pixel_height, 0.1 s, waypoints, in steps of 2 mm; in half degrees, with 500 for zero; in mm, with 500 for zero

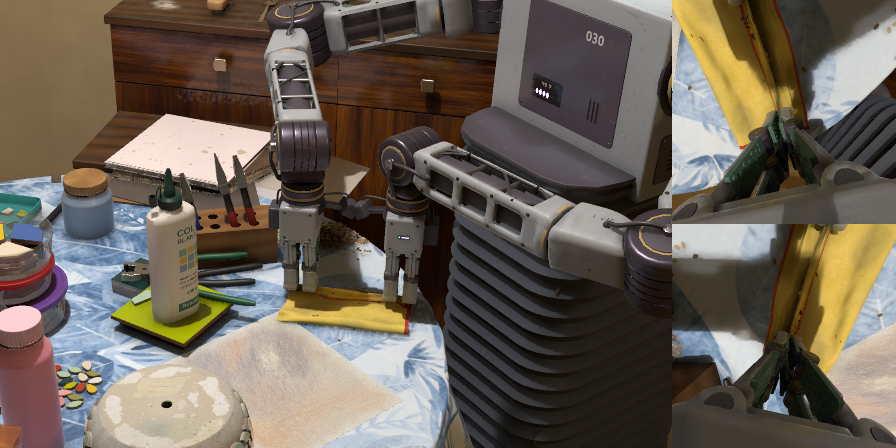R -27 864 1335, 0 100 1, -15 1 -99, 3. L 128 864 1310, -1 100 0, 13 0 99, 2. Camera 1659, 2 50 87, 100 -3 0

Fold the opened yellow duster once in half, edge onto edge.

R301277395500500500503 L400288396500501499503
